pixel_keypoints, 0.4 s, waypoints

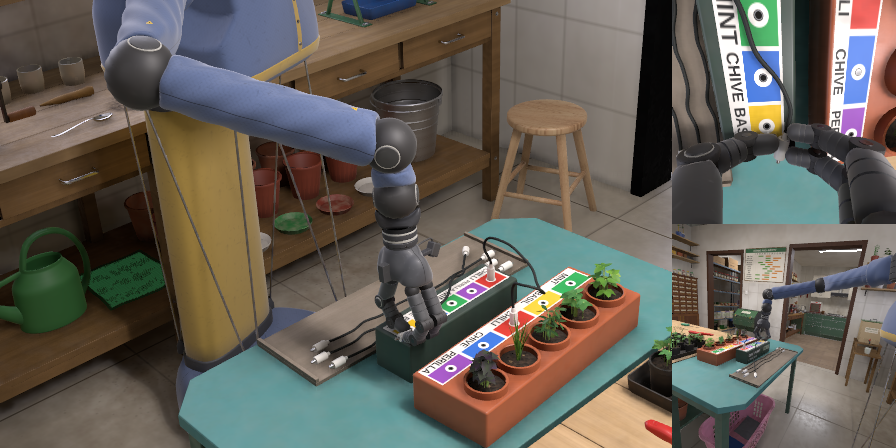R 132 197 1742, 12 93 36, 59 22 -78, 7, tips 0 -17 158, 15 13 160, -15 12 160. Base. Camera 1878, -7 -88 -47

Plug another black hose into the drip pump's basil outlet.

R567576501569665500576670503t500505497i500495497m500495497 B500500500
